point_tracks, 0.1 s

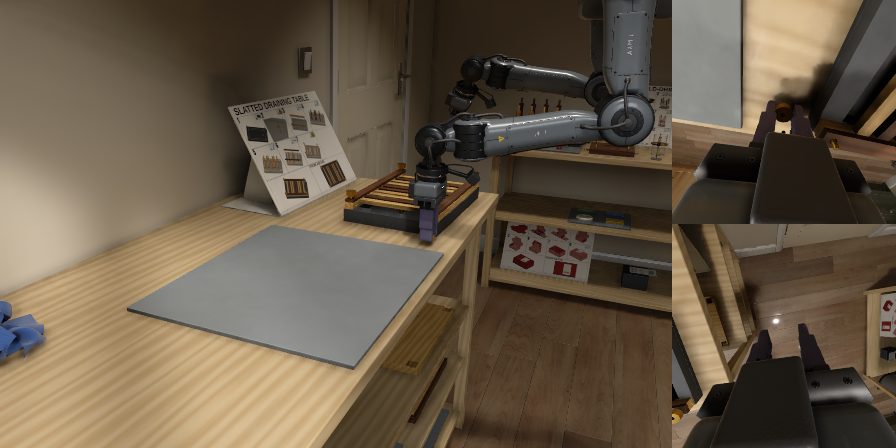R 364 -297 1869, -21 79 57, 42 -45 78, 40. L 205 20 1315, -1 95 32, 40 -29 87, 24. Base. Camera 469, 0 -95 -32
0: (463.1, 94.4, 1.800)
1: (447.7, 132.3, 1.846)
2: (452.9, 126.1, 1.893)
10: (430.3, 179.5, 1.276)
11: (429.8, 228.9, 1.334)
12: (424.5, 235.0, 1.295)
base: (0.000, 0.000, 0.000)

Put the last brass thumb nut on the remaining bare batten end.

10: (430.9, 166.6, 1.267)
11: (428.9, 218.5, 1.314)
12: (426.5, 221.1, 1.297)
